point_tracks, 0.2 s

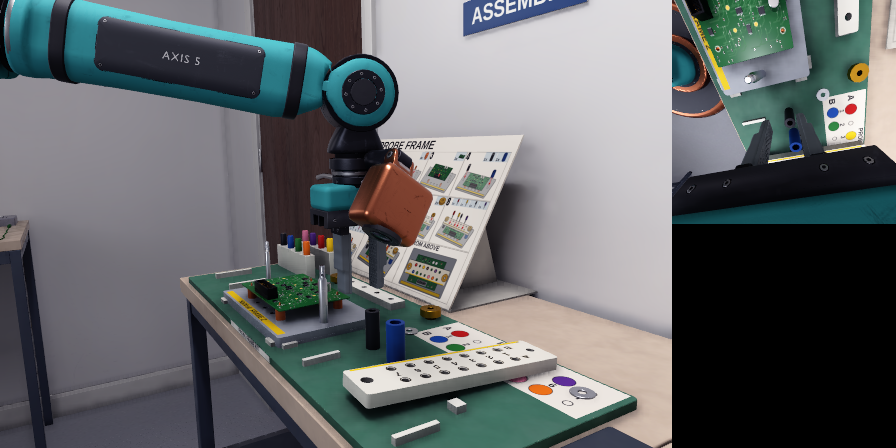R 31 70 643, 3 99 16, 88 -10 46, 34. Camera 265, -3 -99 -16
0: (357.8, 182.5, 0.624)
1: (340.5, 282.6, 0.631)
2: (378.4, 276.0, 0.656)

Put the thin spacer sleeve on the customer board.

0: (368.0, 194.2, 0.615)
1: (351.1, 295.8, 0.621)
2: (389.1, 288.5, 0.646)
